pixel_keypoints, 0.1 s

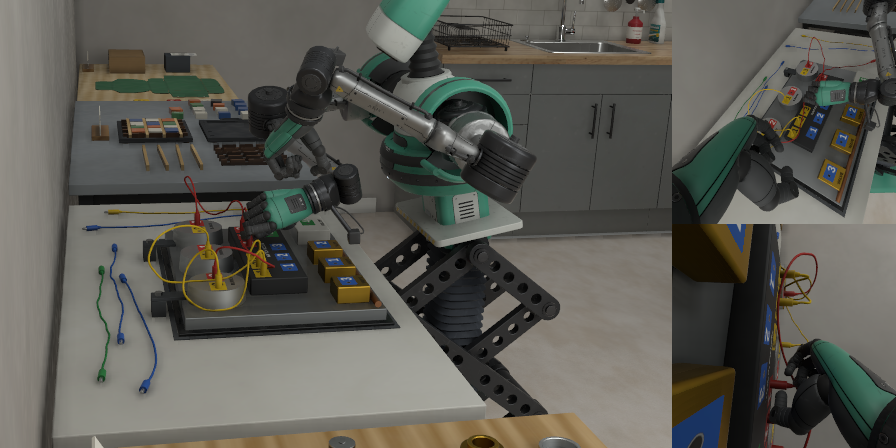R -172 26 1980, -80 44 42, -45 4 -89, 12, tips 17 28 107, 17 66 108, 6 43 74, -10 40 66, -22 39 59. L -48 -75 1694, 34 81 48, 87 -8 -49, 12, tips 18 -28 106, 17 -66 108, 7 -43 74, -10 -41 66, -22 -39 60. Base. Camera 680, 4 -96 -29

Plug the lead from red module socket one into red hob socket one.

R468465493423505491416507494t500501500i500500500m500500500r500500500l501500500 L444339500479430499461434501t500500500i500500500m500500500r500500499l500500500 B500500500
